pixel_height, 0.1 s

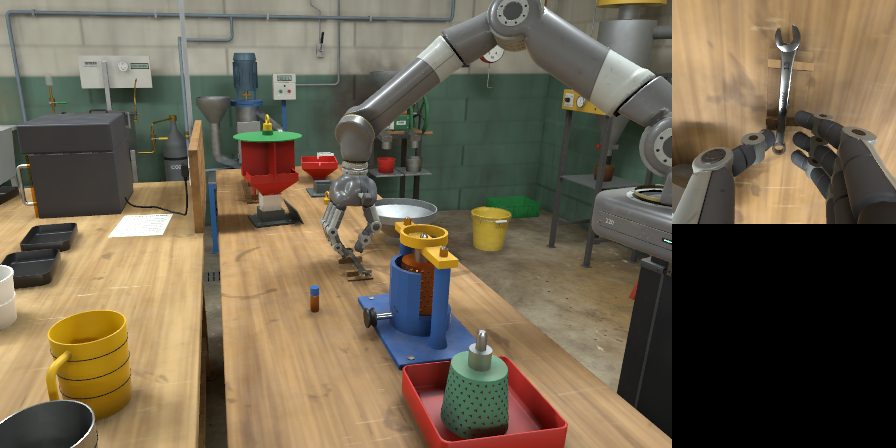R 35 439 1211, -5 100 -1, -97 -5 -24, 23, tips 0 -24 176, 30 22 178, 0 22 178, -30 22 178. Camera 486, 0 30 95, 100 0 0

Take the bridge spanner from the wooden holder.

R349247037500500500501t500500500i500499500m500499500r500499500
